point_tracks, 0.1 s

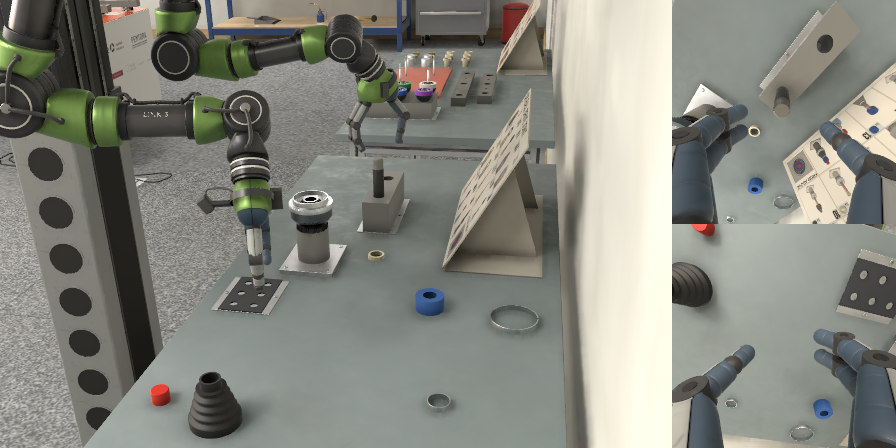R -123 70 1195, 5 91 41, -8 -41 91, 61, tips 0 -39 146, 12 38 146, -12 39 146. L 93 -180 1608, 5 91 41, 93 -19 31, 74, tips 0 46 145, 12 -44 146, -12 -45 146. Base. Camera 706, -5 -91 -41
0: (251.2, 197.4, 1.146)
1: (257.8, 278.8, 1.159)
2: (258.5, 255.5, 1.232)
3: (0.000, -0.039, 0.146)
4: (0.012, 0.038, 0.146)
5: (-0.012, 0.039, 0.146)
10: (376.8, 84.0, 1.558)
11: (397.9, 135.8, 1.622)
12: (358.0, 142.6, 1.593)
13: (0.000, 0.046, 0.145)
14: (0.012, -0.044, 0.146)
15: (-0.012, -0.045, 0.146)
base: (0.000, 0.000, 0.000)

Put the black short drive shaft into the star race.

0: (251.2, 197.5, 1.146)
1: (257.8, 279.0, 1.158)
2: (258.5, 255.5, 1.232)
10: (376.2, 87.1, 1.562)
11: (396.0, 138.9, 1.624)
12: (359.0, 145.2, 1.597)
13: (0.000, 0.041, 0.145)
14: (0.012, -0.039, 0.146)
15: (-0.012, -0.040, 0.146)
